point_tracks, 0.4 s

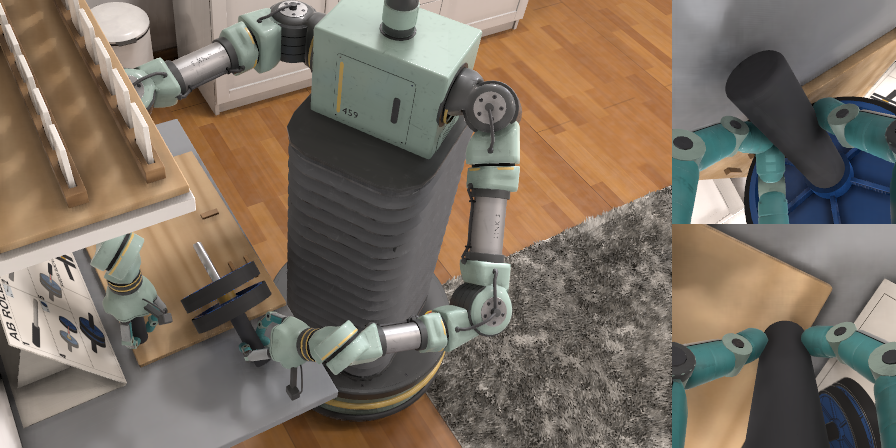R -381 204 1394, -6 67 74, -90 28 -32, 25, tips 0 -20 146, 19 10 146, -17 10 146. L -157 226 1417, -71 5 70, -63 41 -66, 21, tips 0 28 147, 6 -12 141, -4 -13 140. Base. Camera 2026, 8 -64 -76
0: (127.3, 291.8, 1.305)
1: (148.5, 325.3, 1.402)
2: (125.5, 333.0, 1.387)
3: (0.000, -0.020, 0.146)
4: (0.019, 0.010, 0.146)
5: (-0.017, 0.010, 0.146)
10: (295.9, 342.3, 1.333)
11: (247.4, 343.9, 1.404)
12: (261.9, 333.2, 1.431)
13: (0.000, 0.028, 0.147)
14: (0.006, -0.012, 0.141)
15: (-0.004, -0.013, 0.140)
base: (0.000, 0.000, 0.000)

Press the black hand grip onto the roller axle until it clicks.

0: (109.4, 249.9, 1.313)
1: (137.3, 295.4, 1.388)
2: (122.0, 300.8, 1.381)
3: (0.000, -0.001, 0.135)
4: (-0.007, -0.004, 0.130)
5: (0.006, -0.003, 0.131)
10: (295.7, 341.6, 1.333)
11: (249.9, 341.6, 1.409)
12: (259.2, 334.8, 1.426)
13: (0.001, -0.004, 0.131)
14: (-0.013, 0.008, 0.123)
15: (0.013, 0.007, 0.124)
